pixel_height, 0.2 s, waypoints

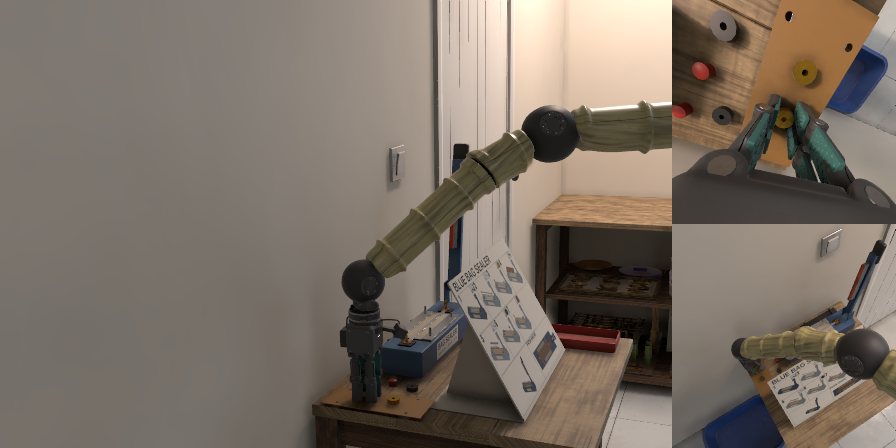R 40 663 1588, 0 100 0, -33 0 -94, 20. Base. Camera 691, -1 19 98, 100 3 0

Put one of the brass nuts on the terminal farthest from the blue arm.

R366384039500497500496
